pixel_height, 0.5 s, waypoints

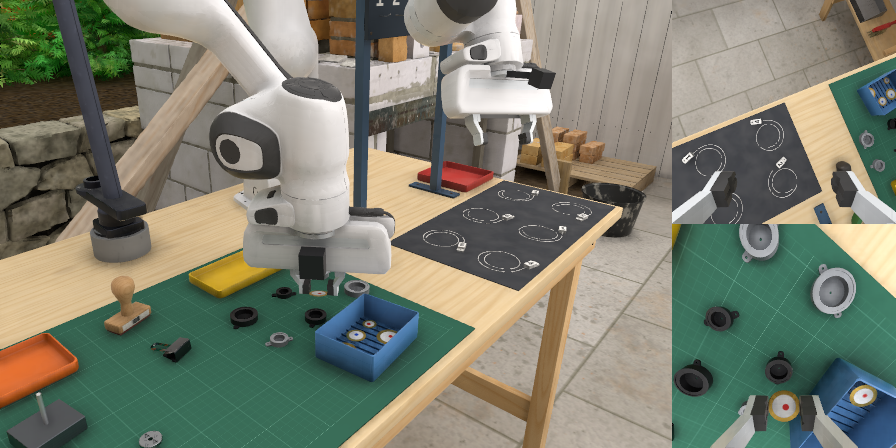R -24 394 684, 2 100 8, 99 -1 -12, 26. L 270 230 876, 11 89 -44, -90 -10 -43, 80. Camera 453, 0 40 92, 100 0 0

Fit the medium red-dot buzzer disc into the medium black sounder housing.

R315288049500500500490 L503136223
